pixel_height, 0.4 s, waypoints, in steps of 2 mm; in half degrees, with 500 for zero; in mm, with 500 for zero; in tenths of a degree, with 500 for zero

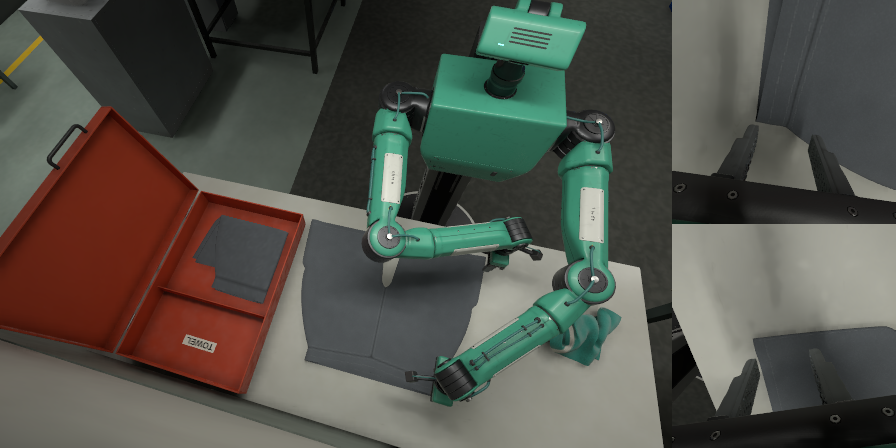R 455 1078 398, 0 100 0, -26 0 -97, 52. L 241 1079 36, 1 100 0, 27 -1 96, 52. Base. Camera 1944, -3 89 45, 100 4 0

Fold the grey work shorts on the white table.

R483263418500500500500 L431381417 B500500500
